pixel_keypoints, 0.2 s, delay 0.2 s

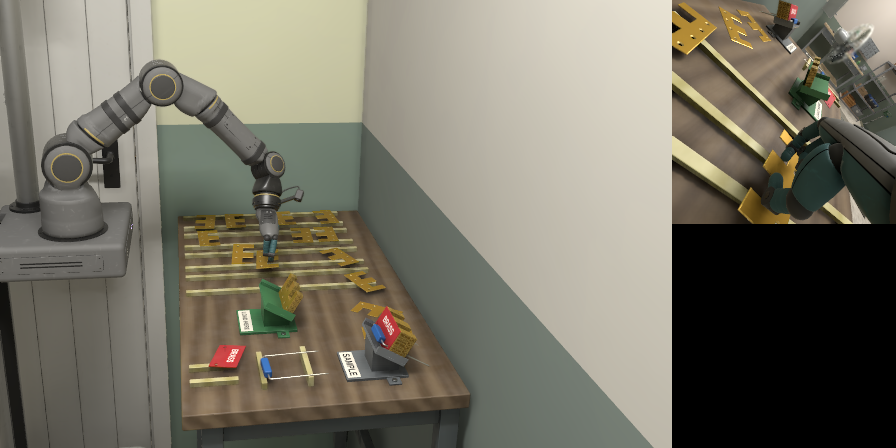R -151 81 1859, -6 93 37, 6 38 -92, 10, tips 15 23 91, 15 54 92, 6 37 54. Base. Camera 1626, 3 -93 -36

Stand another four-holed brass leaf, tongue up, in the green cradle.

R434478498434548496434553501t500504498i501494497m500501499 B500500500
